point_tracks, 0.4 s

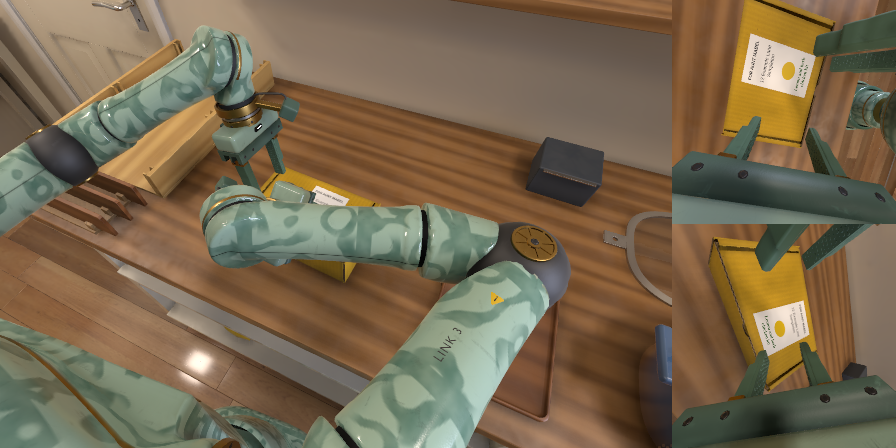R -48 -5 580, 27 -4 96, 36 -92 -14, 44. L -124 -82 624, 18 70 69, -47 68 -57, 63. Base. Camera 605, -3 -58 -81
0: (275.0, 222.9, 0.465)
1: (299.9, 237.2, 0.584)
2: (313.0, 202.5, 0.575)
10: (242.7, 117.5, 0.541)
11: (252.8, 192.1, 0.600)
12: (279.5, 164.7, 0.647)
base: (0.000, 0.000, 0.000)

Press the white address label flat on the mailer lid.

0: (365.2, 201.9, 0.430)
1: (349.3, 249.4, 0.540)
2: (377.1, 191.1, 0.554)
10: (185.4, 95.5, 0.545)
11: (205.2, 171.8, 0.615)
12: (240.0, 133.5, 0.660)
